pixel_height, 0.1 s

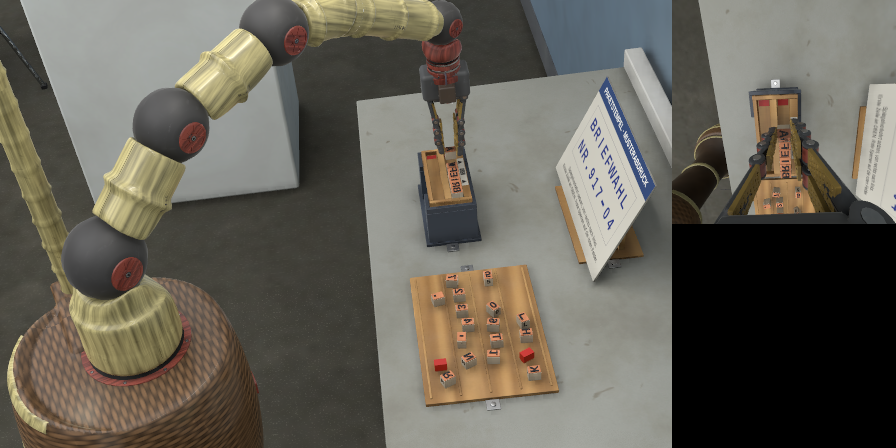R 73 1233 1676, 1 100 0, 100 -1 4, 21. Camera 1385, -8 64 76, 99 13 0

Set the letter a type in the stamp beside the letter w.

R449148137500500500493
